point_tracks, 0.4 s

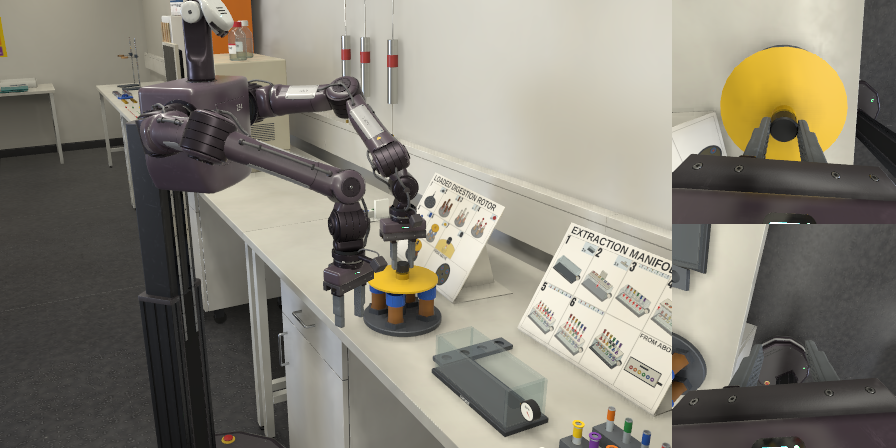R 29 196 1416, 2 95 32, -66 25 -70, 53. L 172 102 1716, 3 95 32, -98 8 -17, 33. Base. Camera 810, -2 -95 -32
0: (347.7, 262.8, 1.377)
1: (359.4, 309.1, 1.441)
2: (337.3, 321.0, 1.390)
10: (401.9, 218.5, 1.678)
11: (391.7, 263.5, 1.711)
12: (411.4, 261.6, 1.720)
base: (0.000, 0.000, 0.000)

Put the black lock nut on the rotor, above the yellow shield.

0: (347.9, 262.8, 1.377)
1: (359.6, 309.1, 1.441)
2: (337.5, 321.0, 1.390)
10: (401.4, 219.3, 1.678)
11: (397.1, 263.2, 1.718)
12: (404.9, 263.5, 1.714)
